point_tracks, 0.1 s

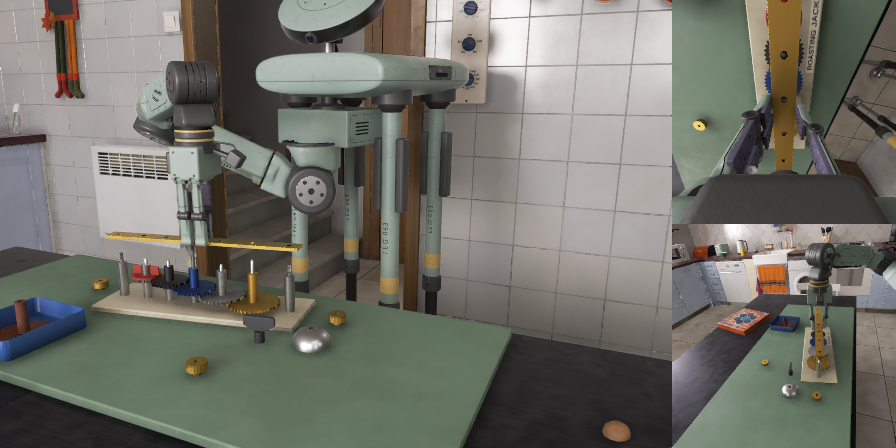R -231 13 979, 0 97 23, 25 -23 94, 29. Base. Camera 395, 0 -97 -24
0: (195.2, 160.1, 0.951)
1: (192.4, 234.1, 0.956)
2: (206.0, 227.2, 1.002)
base: (0.000, 0.000, 0.000)

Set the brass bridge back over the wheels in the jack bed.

0: (195.1, 168.5, 0.954)
1: (196.3, 240.1, 0.973)
2: (202.1, 237.0, 0.992)
